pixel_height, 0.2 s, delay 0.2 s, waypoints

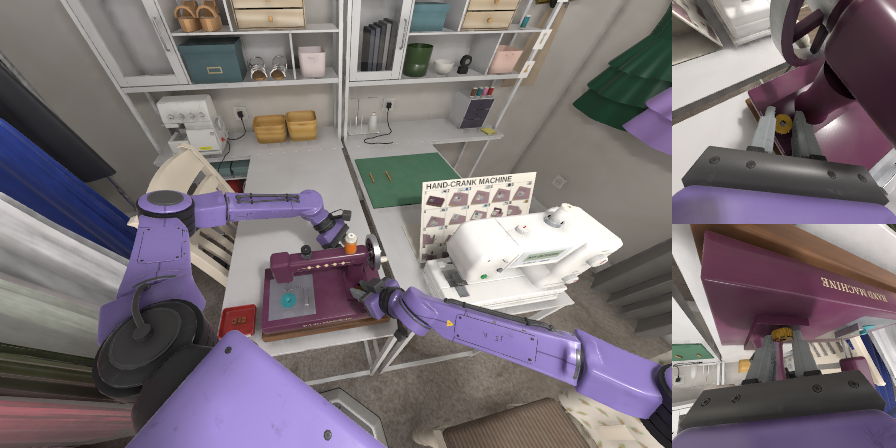R 68 597 295, -47 69 56, -76 0 -65, 26. L 49 598 411, 60 71 -36, -51 0 -86, 26. Base. Camera 721, 0 74 68, 100 0 0

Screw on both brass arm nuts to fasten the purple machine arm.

R358288126500559501474 L350255124499560500474 B500500500
